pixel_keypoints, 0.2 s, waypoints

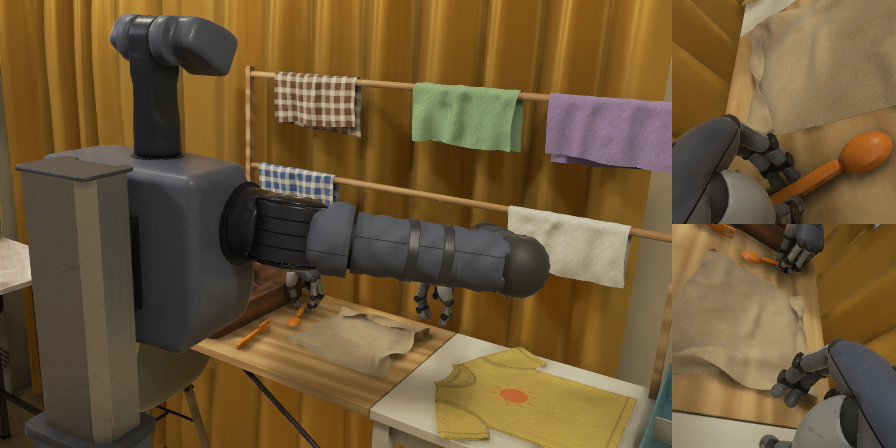R 207 196 1389, -4 96 28, -59 -24 77, 32, tips 15 23 124, 24 70 125, 6 70 125, -10 40 66, -21 39 59. L -83 205 1655, -3 96 27, -97 -10 22, 10, tips 16 -36 123, 24 -60 124, 6 -61 124, -10 -43 56, -22 -42 51. Base. Camera 680, 4 -96 -28

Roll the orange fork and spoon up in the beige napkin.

R601557500606644498587629502t500500500i500501500m500500500r500500500l501500500 L467551498463618498470619499t501488496i499507498m499505498r500500500l501501500 B500500500
